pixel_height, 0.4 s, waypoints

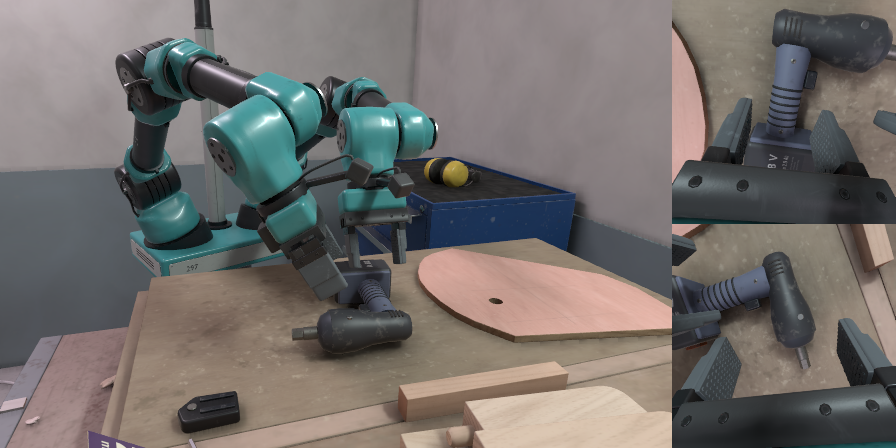R -8 229 535, 51 86 1, 4 -1 -100, 94. L 64 251 627, 10 93 -36, -98 4 -17, 58. Camera 345, 0 30 95, 100 -1 0

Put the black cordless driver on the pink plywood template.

R326274109501501504500 L376256096500500500500
